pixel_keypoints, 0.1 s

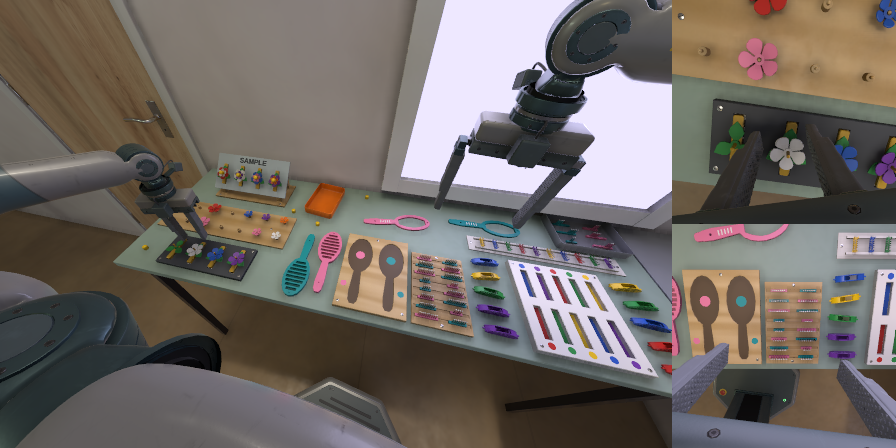R 269 -26 425, 0 68 74, 93 27 -25, 128. L -446 35 701, 0 68 74, 100 -5 4, 51. Base. Camera 592, 0 -68 -74

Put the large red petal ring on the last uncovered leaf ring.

R676393503599464502683493503 L347446570376489559355489564 B500500500
